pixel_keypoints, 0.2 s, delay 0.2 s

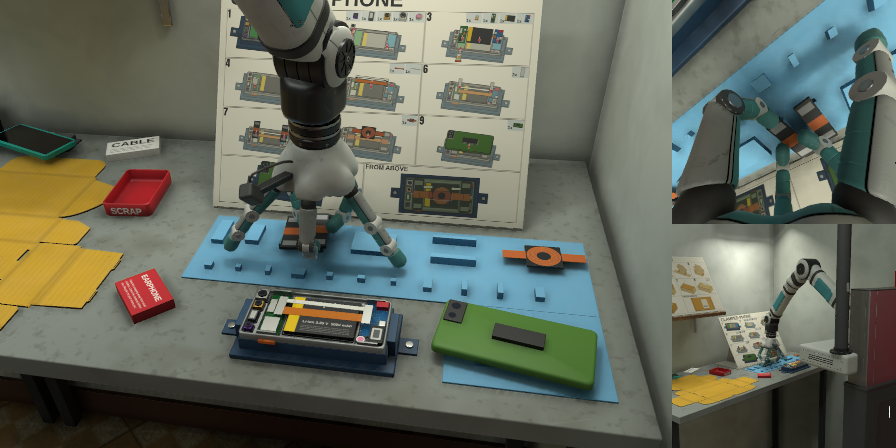R -25 20 800, -1 80 60, 15 -60 79, 33, tips 0 -23 132, 104 -33 137, 16 18 133, -17 20 133, -107 -35 134. Base. Camera 485, -4 -82 -57

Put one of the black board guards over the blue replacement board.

R479382478476522482483488479t500499500i500500500m497499499r503500499l500500500 B500500500
